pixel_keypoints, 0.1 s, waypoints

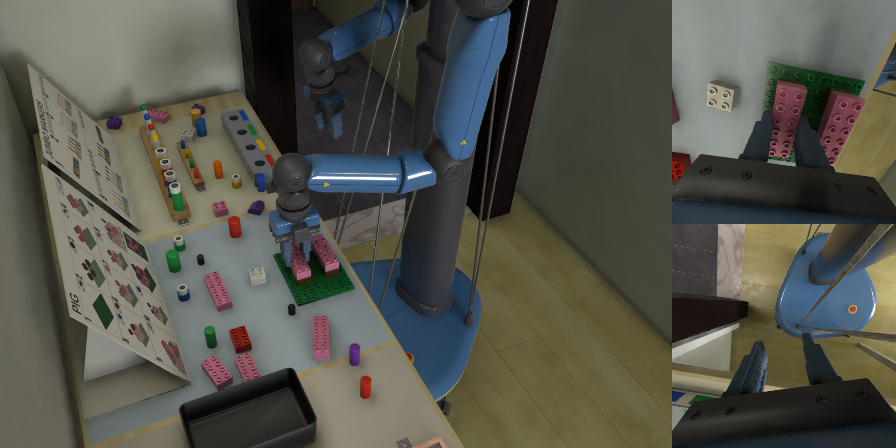R -16 -247 1732, 14 65 75, 68 49 -55, 46. L -85 68 1439, -1 75 66, 92 -25 29, 30. Base. Camera 1056, 0 -75 -67

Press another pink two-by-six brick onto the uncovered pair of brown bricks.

R485300499483347499500363499 L458487504473545505447556503 B500500500
